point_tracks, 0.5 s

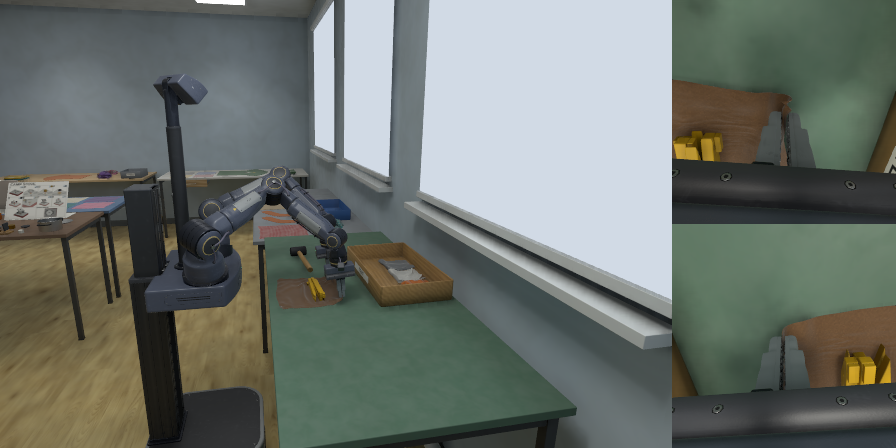R 22 269 1572, 9 96 26, -98 14 -17, 2. L -24 209 1799, 9 96 26, 97 -14 17, 5. Base. Camera 688, 0 -97 -25
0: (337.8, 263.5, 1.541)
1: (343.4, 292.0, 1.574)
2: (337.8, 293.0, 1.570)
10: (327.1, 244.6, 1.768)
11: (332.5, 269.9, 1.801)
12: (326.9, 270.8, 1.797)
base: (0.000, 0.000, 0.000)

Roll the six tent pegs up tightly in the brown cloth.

0: (330.4, 260.6, 1.531)
1: (340.0, 288.0, 1.567)
2: (334.5, 289.7, 1.564)
10: (320.3, 241.4, 1.758)
11: (329.0, 265.8, 1.793)
12: (323.8, 267.3, 1.790)
